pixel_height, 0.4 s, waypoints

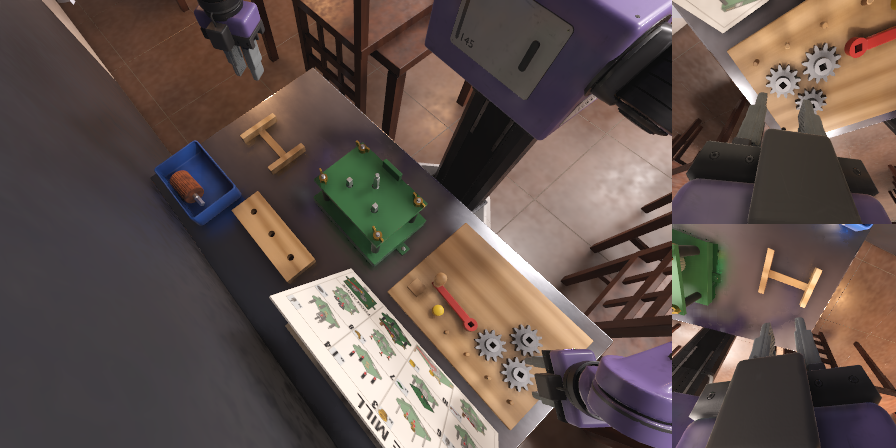R -201 474 505, 0 100 -1, -94 1 35, 28. L 309 633 -53, 0 100 1, -4 -1 100, 42. Base. Camera 736, -6 93 35, 100 6 0

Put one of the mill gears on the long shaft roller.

R247067261 L520374033499495500500 B500500500
